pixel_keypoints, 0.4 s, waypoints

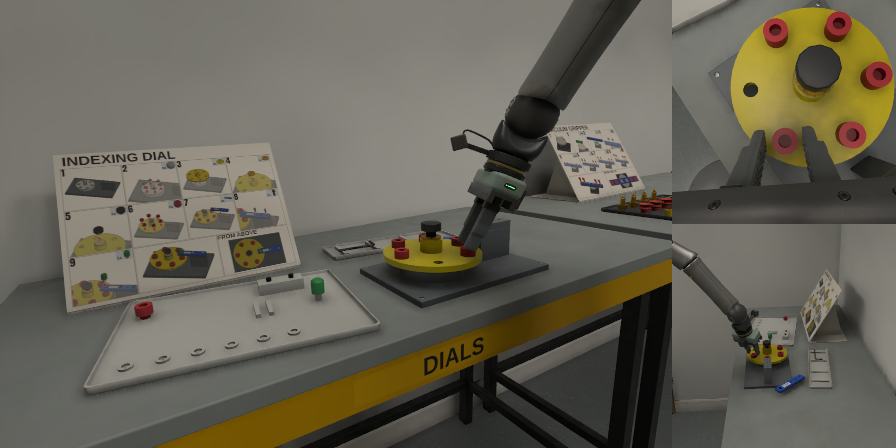R 230 27 646, -36 90 23, 7 -22 97, 34. Camera 260, -6 -97 -22

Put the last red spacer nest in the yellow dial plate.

R637375469606479471601470473
